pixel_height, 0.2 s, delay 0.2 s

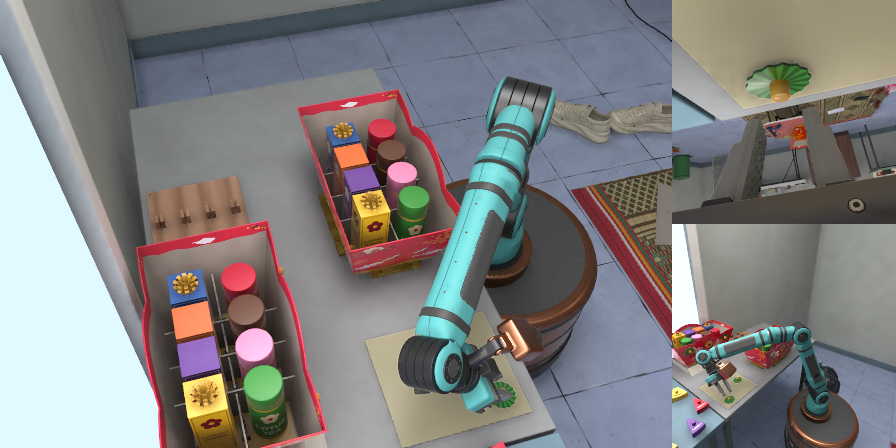R 306 1143 563, 67 72 19, -27 0 96, 30. Base. Camera 1188, 0 77 64, 100 -1 0

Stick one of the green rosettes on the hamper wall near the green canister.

R500386035500500500495 B500500500
